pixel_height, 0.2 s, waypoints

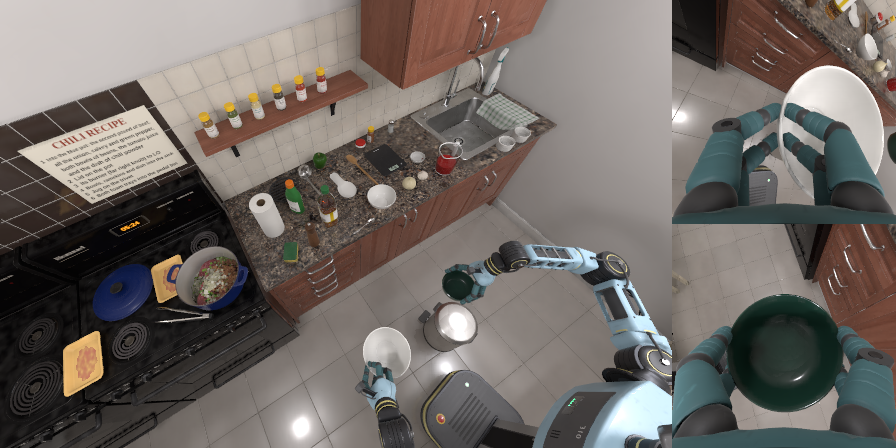R 383 978 325, -52 84 -15, -23 3 97, 103, tips 20 -59 131, 19 61 131, -19 57 132, -19 -55 132. L 54 972 59, -14 71 69, 59 -50 63, 0, tips 19 6 130, 19 -8 130, -19 -10 130, -19 4 130. Base. Camera 1186, -6 85 53, 100 7 0

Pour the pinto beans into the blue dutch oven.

R458285208500500500485t499533501i500447497m500450496r500548496 L373368214501500499500t500477485i499538468m499531479r499472481 B500498499
